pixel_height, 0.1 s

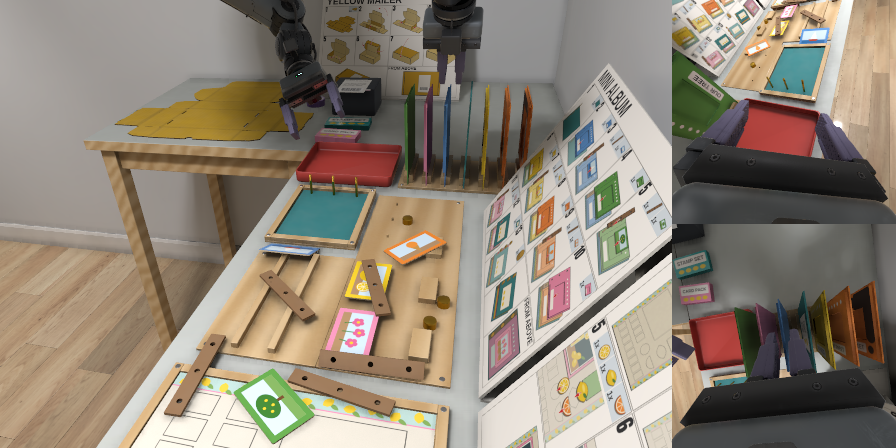R 197 259 942, 10 91 41, 97 0 -24, 18. L -60 356 1004, 23 55 -80, -91 40 2, 94. Base. Camera 463, -3 52 86, 100 5 0

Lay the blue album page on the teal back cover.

R449085183499501499500 L315120107500500500500 B500500500
